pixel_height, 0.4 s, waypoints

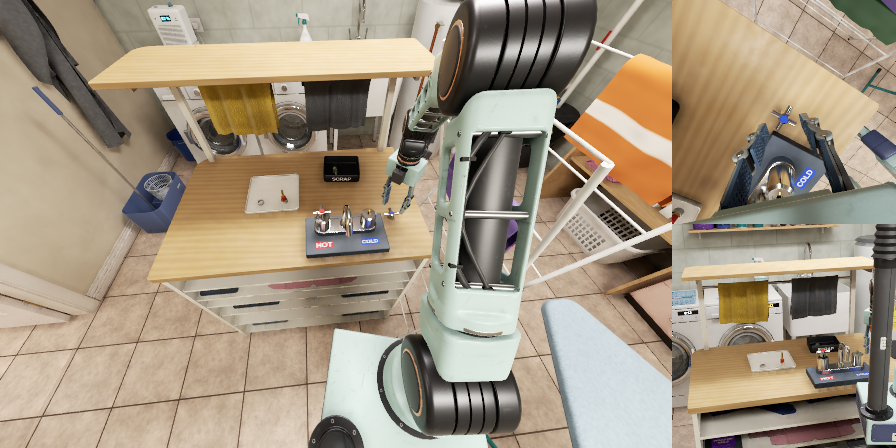R 201 569 519, 0 100 0, 77 0 -63, 56. Camera 645, 0 80 60, 100 0 0

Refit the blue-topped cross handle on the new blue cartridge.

R391212027500497500500
